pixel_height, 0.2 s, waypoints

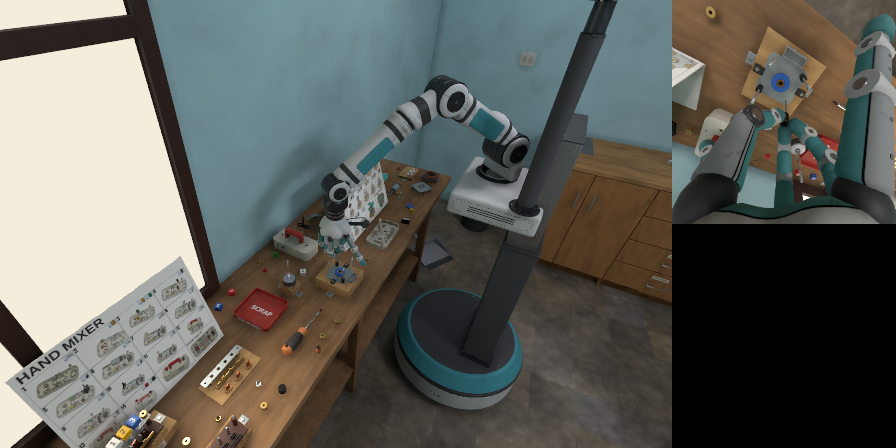R 9 804 916, 1 100 1, -81 1 -59, 9, tips 0 -11 147, 107 -35 134, 8 10 146, -7 11 147, -102 -33 138. Base. Camera 958, 1 60 80, 100 -2 0

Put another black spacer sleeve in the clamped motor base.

R328253146500500501491t500502499i500500500m498498498r503497498l496499497 B500500500
